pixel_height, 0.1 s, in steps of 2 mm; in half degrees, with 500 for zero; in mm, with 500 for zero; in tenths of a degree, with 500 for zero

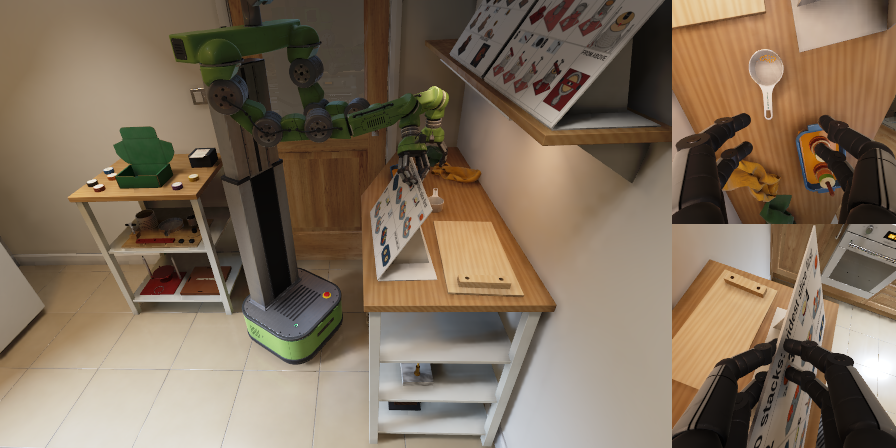R 235 555 1078, 4 80 -59, -95 -14 -27, 0, tips 18 -8 146, 18 7 145, -18 8 145, -18 -7 147. L 357 623 1386, 0 100 0, -96 0 27, 75, tips 19 46 147, 18 -45 147, -18 -45 147, -18 45 147. Base. Camera 1662, -3 55 83, 100 5 0

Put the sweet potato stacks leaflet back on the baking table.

R414182551501500500500t500499500i500501500m500501500r500499500 L429161519500500500501t500500500i500500500m500500500r500500500 B500500500
